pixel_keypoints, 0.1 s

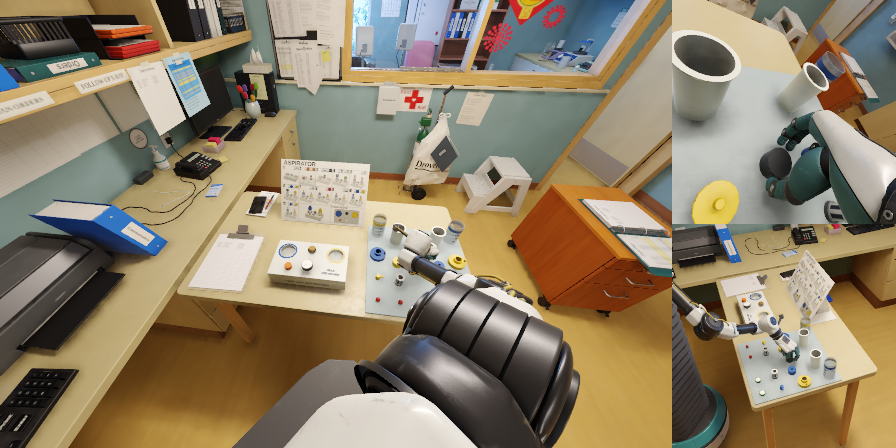R 343 143 930, 0 70 71, 79 -43 43, 46, tips 15 16 124, 23 76 125, 6 76 125, -10 40 66, -21 39 60. Base. Head -43 45. Camera 1561, 0 -70 -71

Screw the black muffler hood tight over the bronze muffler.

R588524505577556508585547502t500504500i500495500m500495500r500500500l500500499 B500500500
